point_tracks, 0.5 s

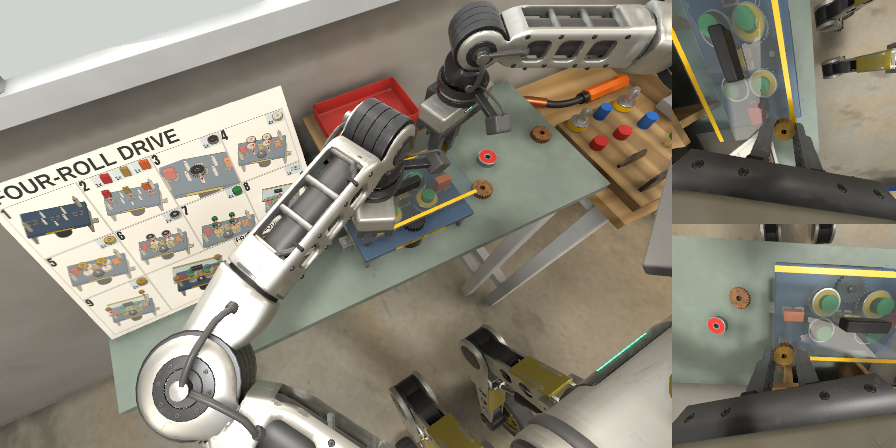R 184 -136 623, 4 46 88, -76 59 -27, 26. L 51 2 558, 3 46 89, 3 89 -46, 26. Camera 624, -4 -46 -89
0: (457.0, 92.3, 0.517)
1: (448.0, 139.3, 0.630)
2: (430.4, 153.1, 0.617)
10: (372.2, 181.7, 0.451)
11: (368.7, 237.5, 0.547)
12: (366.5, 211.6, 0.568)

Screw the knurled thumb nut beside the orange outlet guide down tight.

0: (456.9, 92.7, 0.517)
1: (444.8, 147.6, 0.621)
2: (433.6, 144.8, 0.625)
10: (372.2, 182.0, 0.451)
11: (362.5, 227.5, 0.555)
12: (373.4, 221.6, 0.559)
